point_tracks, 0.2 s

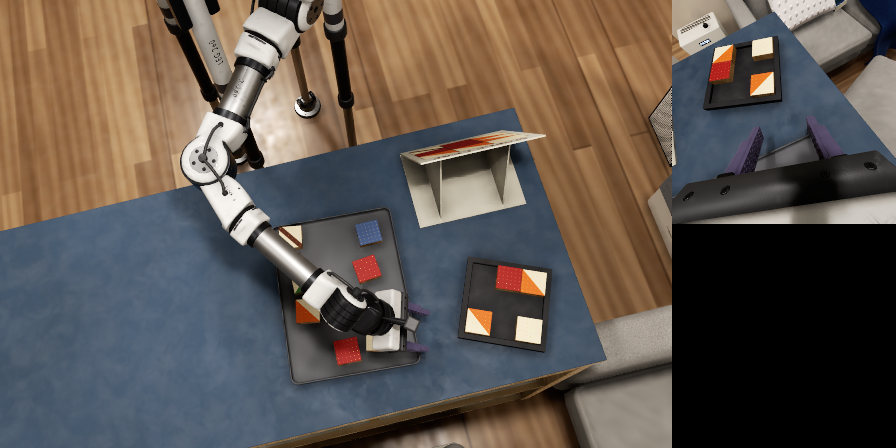R 170 210 1356, 70 28 66, -7 94 -32, 61. Base. Camera 1433, -7 -34 -94
0: (381.2, 318.1, 1.277)
1: (421.5, 309.2, 1.369)
2: (420.4, 349.7, 1.343)
base: (0.000, 0.000, 0.000)

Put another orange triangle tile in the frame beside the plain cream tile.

0: (351.3, 321.9, 1.289)
1: (393.9, 311.3, 1.380)
2: (393.4, 351.6, 1.354)
